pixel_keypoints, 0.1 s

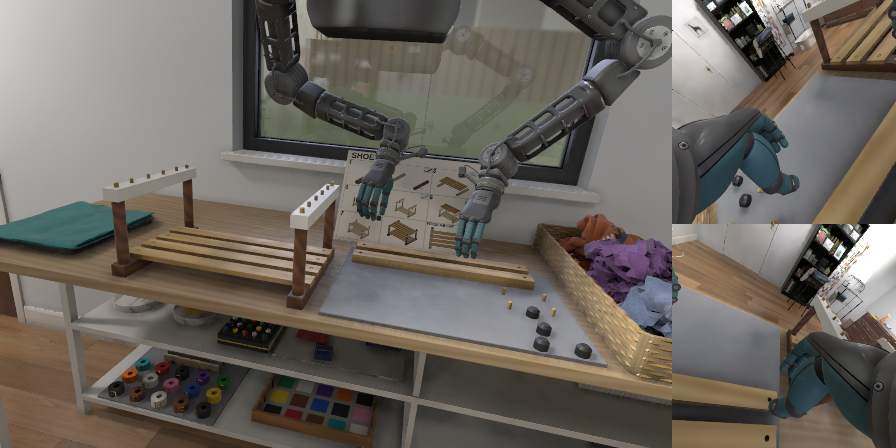R 108 -30 1028, -7 95 30, -53 22 -82, 45, tips 15 17 125, 21 77 126, 3 77 125, -12 78 122. L 306 56 922, -7 95 31, 55 -22 81, 46, tips 15 -17 125, 21 -78 126, 4 -78 125, -13 -78 121. Base. Camera 426, 8 -95 -31

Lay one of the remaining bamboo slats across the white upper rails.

R553437502551498508543509497i500500499m500501500r500500500 L651471534642536531641548534t500500500i500500500m500500500r500500500 B500500500
